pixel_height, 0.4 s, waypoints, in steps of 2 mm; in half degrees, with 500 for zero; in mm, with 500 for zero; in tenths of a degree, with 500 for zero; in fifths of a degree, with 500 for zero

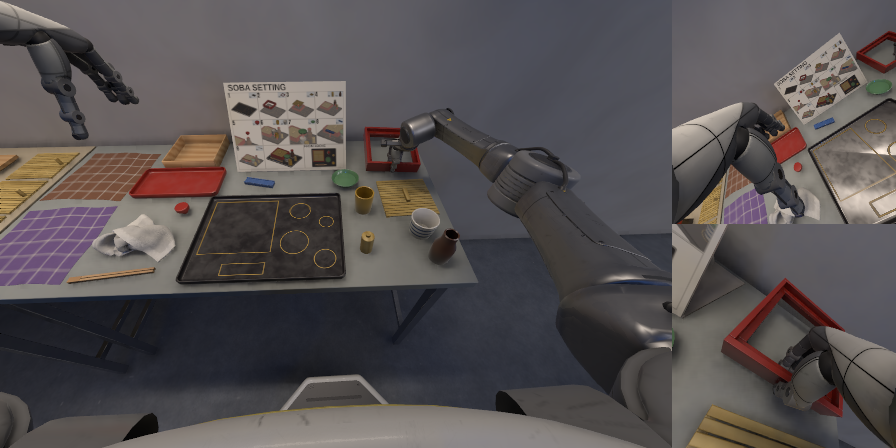R 216 546 738, 0 100 0, 3 0 100, 4, tips 17 37 133, 25 58 134, 7 57 134, -11 62 130. L -377 177 387, 0 100 0, 5 0 -100, 104, tips 9 10 133, 25 -112 135, 6 -113 135, -11 -113 131. Base. Head -3 50. Camera 1390, 0 77 64, 100 0 0

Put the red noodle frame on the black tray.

R391165423501500500496t503538480i496477488m499490495r500495498 L106111606500500500500 B500500500 E500500
